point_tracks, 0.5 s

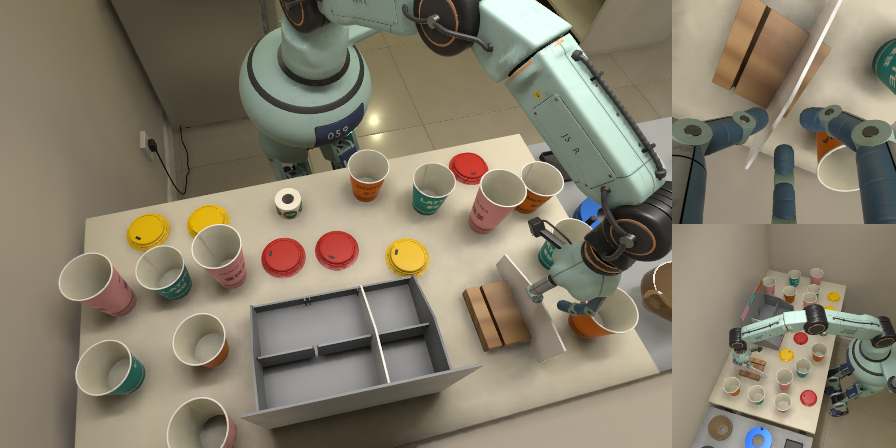R 364 118 711, -1 49 87, 98 -18 11, 30, tips 0 -23 146, 20 12 147, -20 12 146. Base. Camera 823, 0 -48 -88
0: (589.2, 264.6, 0.606)
1: (537.1, 295.9, 0.708)
2: (564.6, 290.1, 0.714)
3: (0.000, -0.023, 0.146)
4: (0.020, 0.012, 0.147)
5: (-0.020, 0.012, 0.146)
base: (0.000, 0.000, 0.000)

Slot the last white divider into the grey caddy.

0: (573.4, 275.4, 0.646)
1: (530.2, 302.7, 0.749)
2: (548.4, 298.8, 0.753)
3: (0.000, -0.016, 0.146)
4: (0.013, 0.007, 0.147)
5: (-0.013, 0.007, 0.146)
